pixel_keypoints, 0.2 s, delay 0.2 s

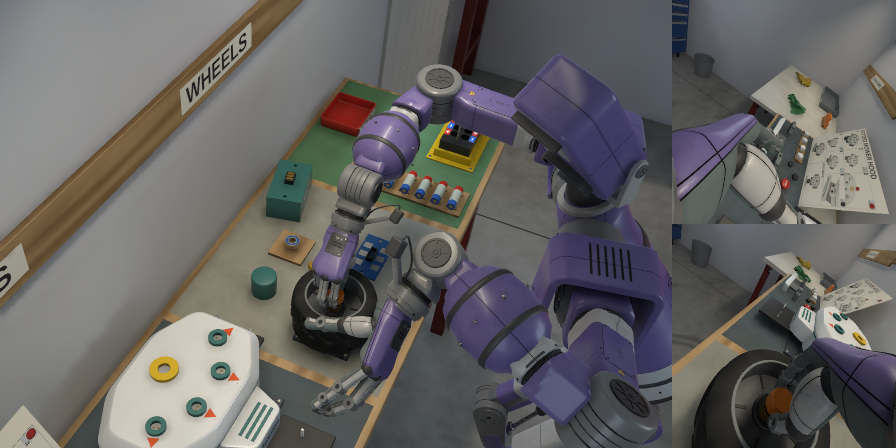R -2 136 1545, -8 71 70, -44 61 -66, 26, tips 15 26 124, 24 67 126, 6 67 126, -10 42 56. L -26 190 1089, -90 29 33, -11 -87 48, 96, tips 15 12 123, 21 -106 124, 4 -106 125, -13 -107 122. Base. Camera 2149, 7 -71 -70

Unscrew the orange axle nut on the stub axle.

R503540500496594497501612503t502519495i499490497m500490496r500499501 L561675500 B500500500
